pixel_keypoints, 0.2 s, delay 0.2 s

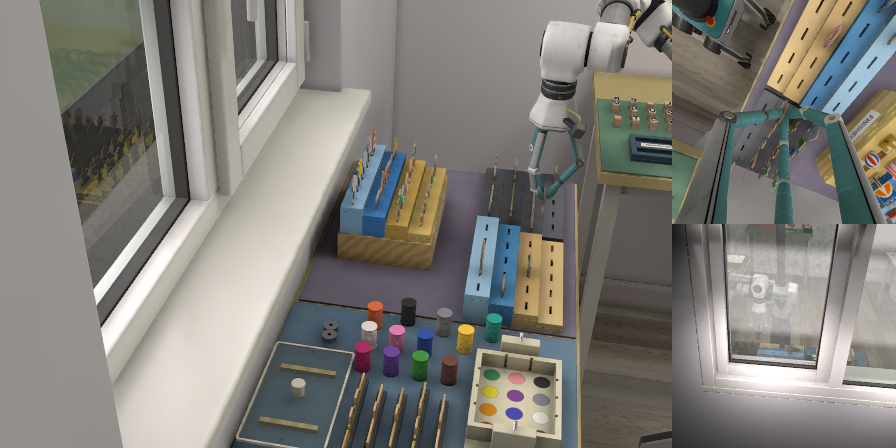R 389 -59 1637, 0 84 55, -98 -12 18, 0, tips 0 -8 199, 4 3 199, -4 3 199. Base. Camera 937, 0 -84 -54

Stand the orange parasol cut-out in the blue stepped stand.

R703418463703506464687503465t500512496i483490492m516490492 B500500500
